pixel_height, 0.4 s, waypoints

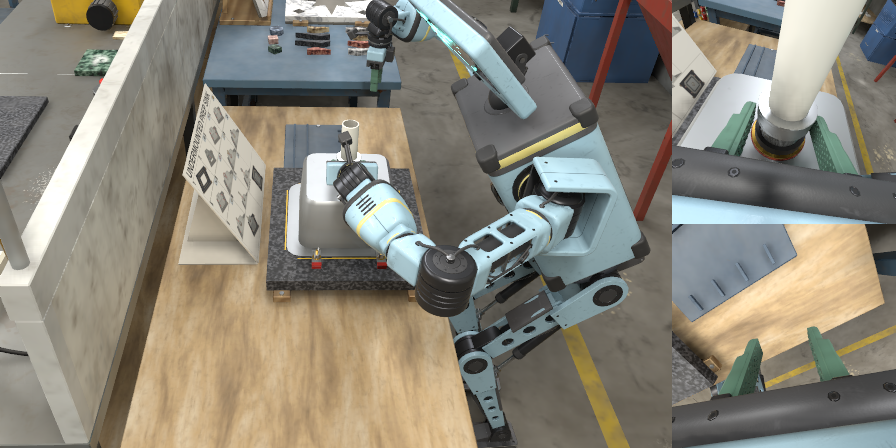R 148 888 1748, -1 100 1, 25 0 97, 50. L 58 856 1264, -4 39 92, 100 1 4, 60. Base. Camera 1076, 2 63 77, 100 -3 0

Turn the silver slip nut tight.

R375082188500500500500 L348156220500500500499 B500500500
